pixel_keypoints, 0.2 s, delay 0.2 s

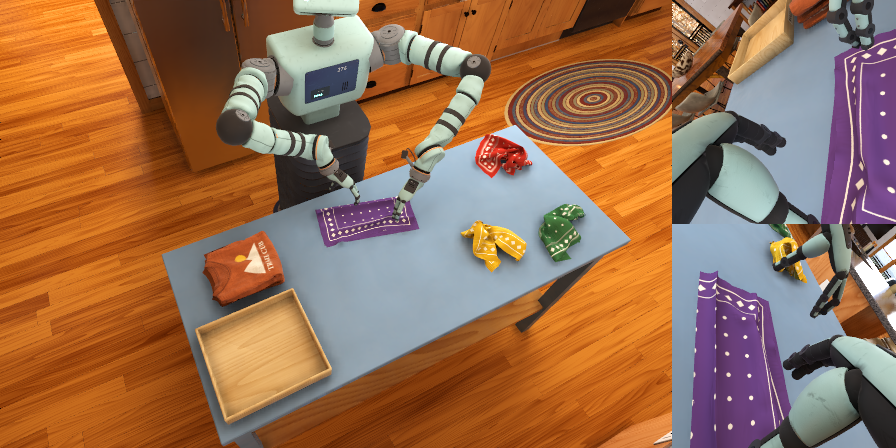R 26 -96 1468, -3 57 82, 86 43 -26, 81, tips 13 -10 103, 18 88 104, 3 88 105. L 214 -55 1446, -3 56 83, 54 -69 49, 81, tips 13 9 104, 18 -86 105, 3 -89 105. Base. Camera 2098, 3 -57 -82

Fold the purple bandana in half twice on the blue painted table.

R515416509498445504526457513t500500500i500500500m500500500 L567444498571466496550492501t500500500i500498500m500500500 B500500500
